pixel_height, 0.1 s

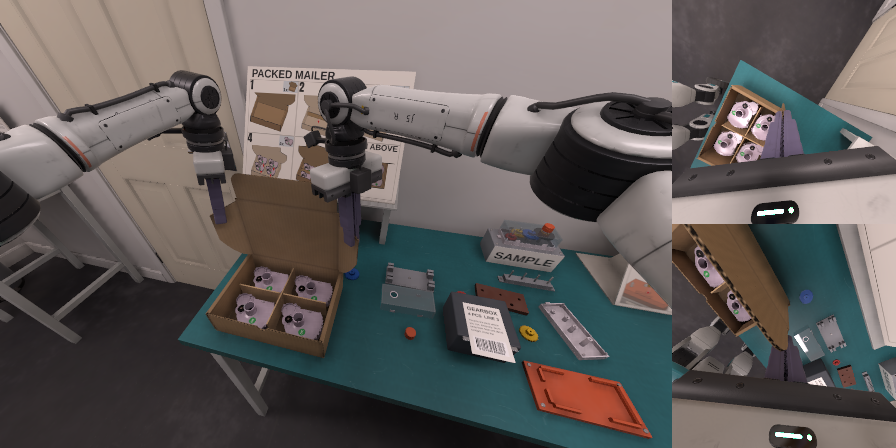R 33 343 370, 8 99 -10, 79 0 61, 2. L -271 344 443, -13 99 -5, -42 0 91, 2. Base. Head 0 39. Camera 563, 0 64 77, 100 0 0

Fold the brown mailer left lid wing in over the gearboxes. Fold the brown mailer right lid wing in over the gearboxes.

R345240218499537500501 L221220219499463500501
